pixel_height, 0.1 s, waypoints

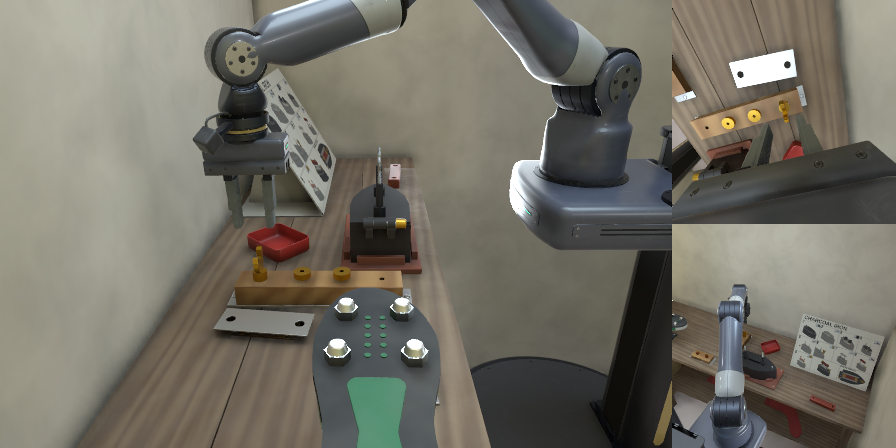R -128 277 660, 0 100 0, -100 0 6, 36. Base. Camera 412, -1 40 92, 100 4 0

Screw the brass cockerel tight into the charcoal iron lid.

R253219133500499500500 B500500500
